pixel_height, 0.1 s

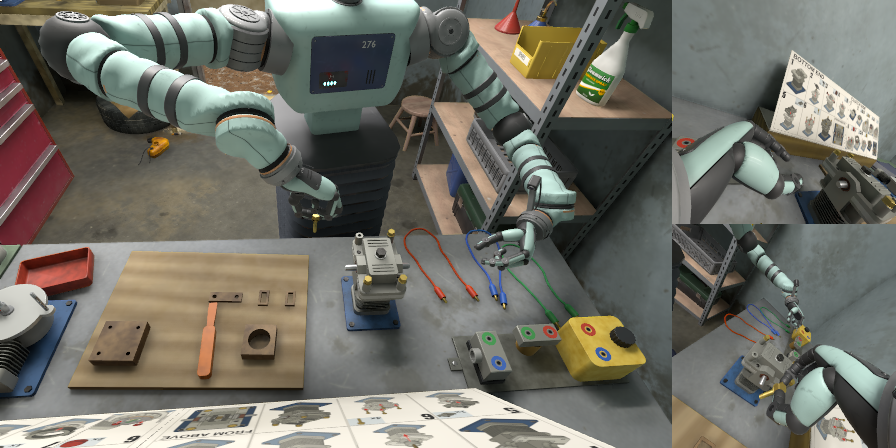R -6 441 432, 0 100 0, 100 0 -7, 3, tips 15 27 90, 15 48 92, 6 37 53. L 313 521 439, -96 26 -8, -9 0 100, 12, tips 13 -22 104, 13 -56 105, 5 -37 62. Base. Camera 678, 4 72 69, 100 -6 0

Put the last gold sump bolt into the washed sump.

R345213230500474500498t501506498i501494497m500500500 L483253157500500500501t500500500i500500500m500500500 B500500500
